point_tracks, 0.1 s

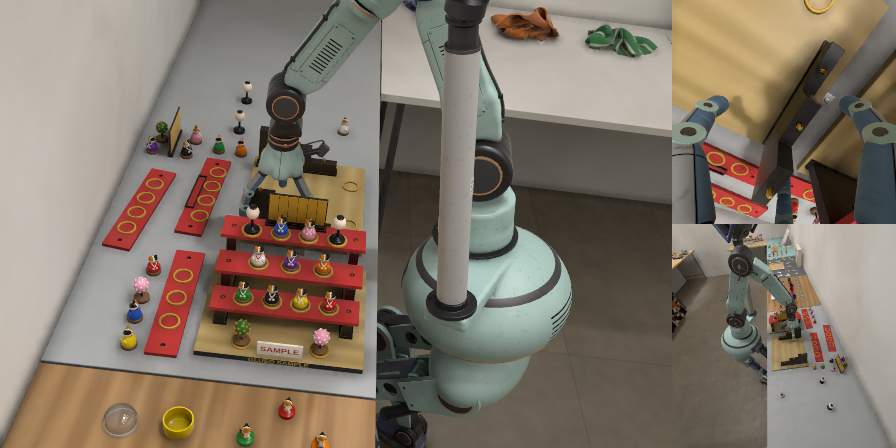R -117 -41 1587, -11 76 64, -6 64 -77, 135, tips 0 -75 147, 65 38 147, -65 38 147. Base. Camera 1808, 11 -77 -63
0: (281.3, 154.7, 1.511)
1: (281.9, 180.3, 1.647)
2: (273.1, 227.1, 1.528)
3: (0.000, -0.075, 0.147)
4: (0.065, 0.038, 0.147)
5: (-0.065, 0.038, 0.147)
base: (0.000, 0.000, 0.000)

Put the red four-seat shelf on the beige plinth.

0: (282.0, 145.4, 1.497)
1: (282.2, 174.5, 1.626)
2: (274.4, 215.5, 1.521)
3: (0.000, -0.066, 0.147)
4: (0.055, 0.032, 0.147)
5: (-0.056, 0.032, 0.147)
